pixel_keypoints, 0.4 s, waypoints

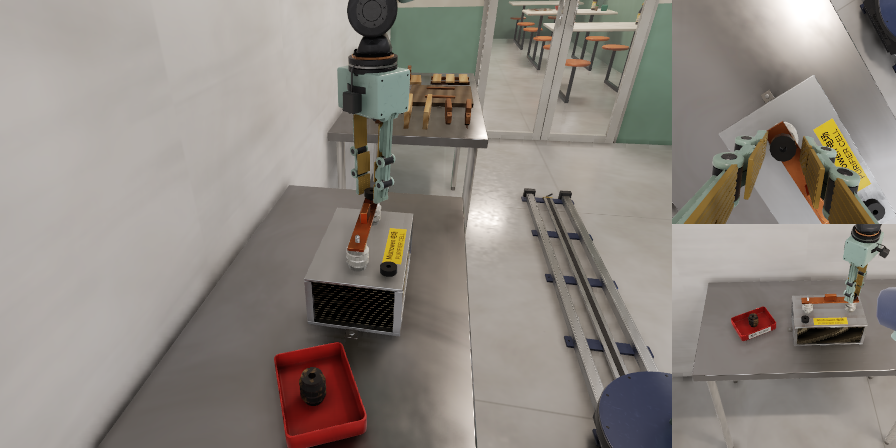R 76 -80 922, 3 86 51, 61 38 -69, 43. Camera 599, -3 -86 -51

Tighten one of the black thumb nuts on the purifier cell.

R536360501521440487550444515
